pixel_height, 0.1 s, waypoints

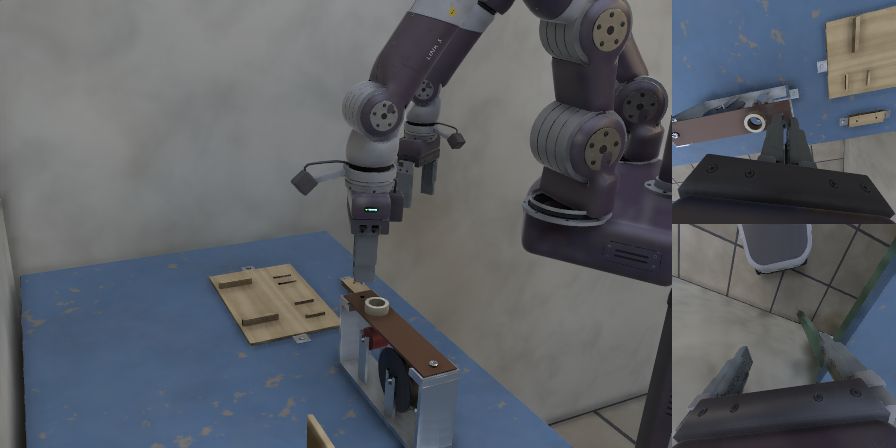R 179 444 1309, 0 100 0, -56 0 -83, 94. L 49 395 832, -1 100 0, -5 0 100, 10. Base. Camera 550, 1 37 93, 100 -3 0

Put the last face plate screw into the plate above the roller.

R415194106500500500500 L363274149499497500495 B500500500
